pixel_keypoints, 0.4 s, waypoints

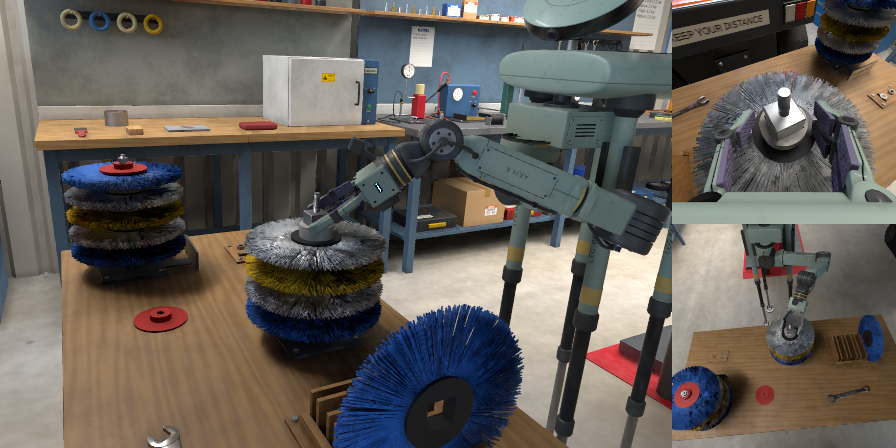R -29 -8 921, -82 53 20, 3 -30 95, 73. Base. Camera 502, 4 -95 -31

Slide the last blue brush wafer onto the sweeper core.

R579409487520477487520456488
